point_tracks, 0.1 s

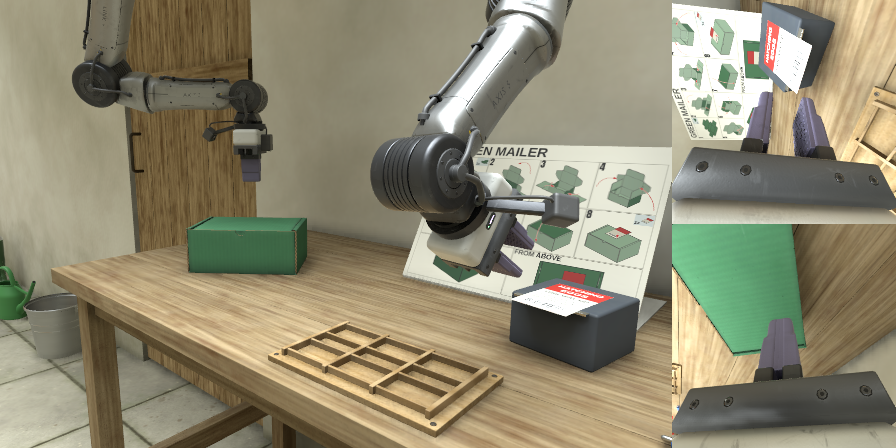R -191 -108 1139, 1 98 18, 8 -18 98, 0. L 197 33 576, 67 46 58, -45 88 -17, 24. Base. Camera 291, 0 -98 -18
0: (248.7, 121.0, 1.117)
1: (249.5, 175.6, 1.129)
2: (251.7, 174.8, 1.148)
10: (450.8, 200.6, 0.506)
11: (499.7, 269.1, 0.572)
12: (515.0, 234.8, 0.580)
base: (0.000, 0.000, 0.000)

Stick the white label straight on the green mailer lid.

0: (248.8, 121.5, 1.117)
1: (249.6, 176.0, 1.129)
2: (251.7, 175.2, 1.149)
10: (450.3, 214.3, 0.509)
11: (499.0, 281.0, 0.574)
12: (514.2, 246.6, 0.582)
